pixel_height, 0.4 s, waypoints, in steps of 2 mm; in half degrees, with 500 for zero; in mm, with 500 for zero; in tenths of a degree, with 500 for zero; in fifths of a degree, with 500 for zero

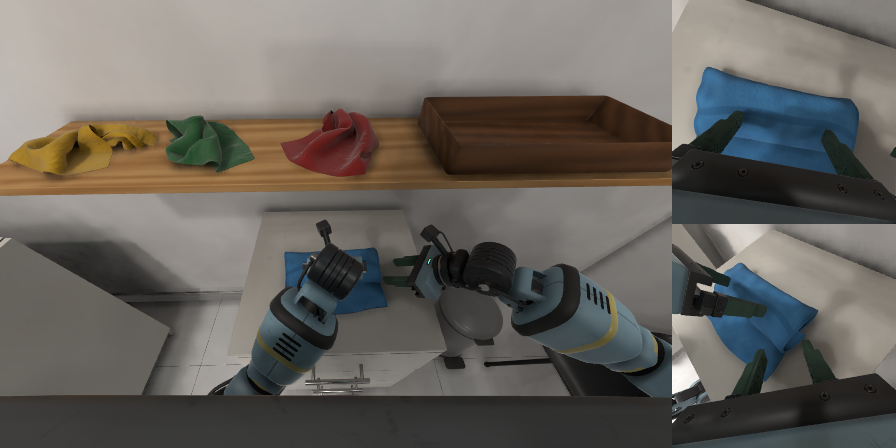R 142 493 278, -59 71 38, 55 1 84, 49. L -4 501 296, -1 84 54, 100 -1 4, 110. Base. Head 0 49. Camera 1323, 0 75 66, 100 0 0

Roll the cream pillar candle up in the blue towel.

R387264417500473500511 L332284403517504501500 B500500500 E500499
